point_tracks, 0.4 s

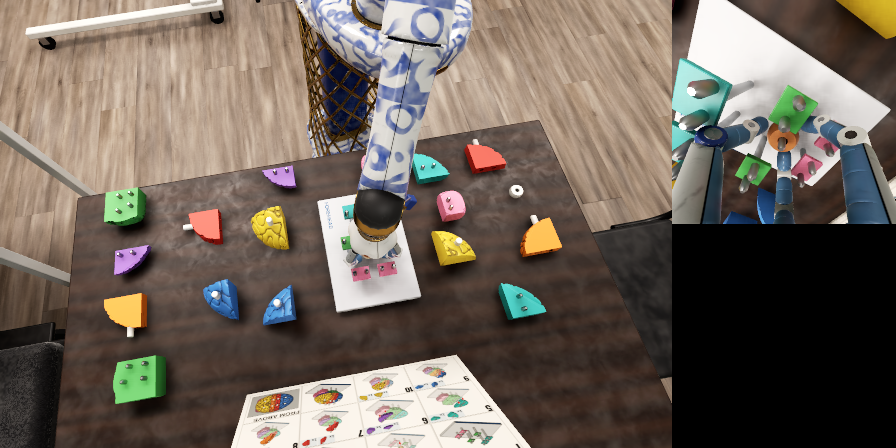R 69 51 803, 2 32 95, 18 93 -32, 43, tips 0 -29 146, 25 15 147, -26 15 147. Base. Camera 1566, -3 -38 -92
0: (372.2, 230.2, 0.689)
1: (365.3, 233.1, 0.813)
2: (371.4, 261.9, 0.793)
3: (0.000, -0.029, 0.146)
4: (0.025, 0.015, 0.147)
5: (-0.026, 0.015, 0.147)
base: (0.000, 0.000, 0.000)

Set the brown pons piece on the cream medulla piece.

0: (373.8, 218.6, 0.649)
1: (366.2, 223.4, 0.773)
2: (373.0, 254.6, 0.752)
3: (0.000, -0.032, 0.146)
4: (0.025, 0.014, 0.147)
5: (-0.027, 0.016, 0.147)
